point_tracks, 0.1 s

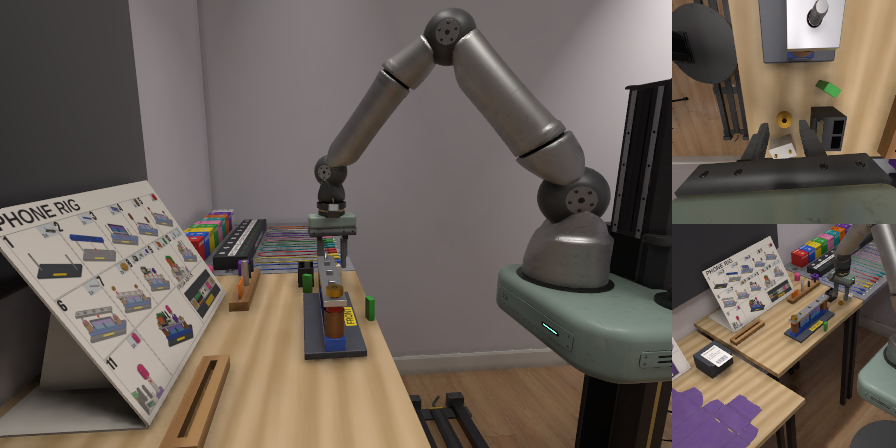R -9 96 911, 2 98 20, -99 5 -15, 42. Base. Camera 1129, -1 -98 -20
0: (330.6, 213.9, 0.886)
1: (344.0, 261.4, 0.915)
2: (318.8, 262.9, 0.906)
base: (0.000, 0.000, 0.000)

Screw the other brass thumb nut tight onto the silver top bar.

0: (330.6, 219.1, 0.891)
1: (343.4, 265.5, 0.925)
2: (319.3, 268.4, 0.906)
